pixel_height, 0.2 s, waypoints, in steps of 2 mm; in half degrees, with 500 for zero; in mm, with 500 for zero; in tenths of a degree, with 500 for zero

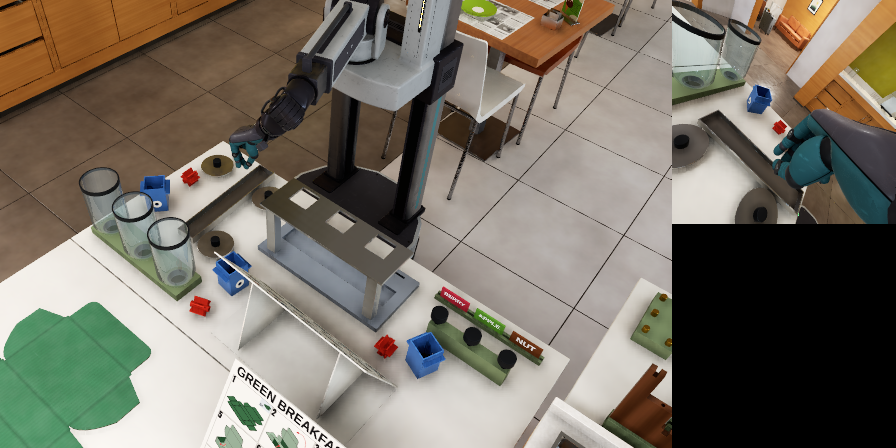R -181 1110 1243, -4 100 -3, -89 -3 45, 1, tips 15 41 122, 24 58 122, 6 54 123, -9 31 78, -18 32 70. Base. Camera 2067, 4 73 68, 100 -6 0

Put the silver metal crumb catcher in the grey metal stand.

R238169465502505501524t500486500i500510501m500514500r500501500l500500500 B500500500
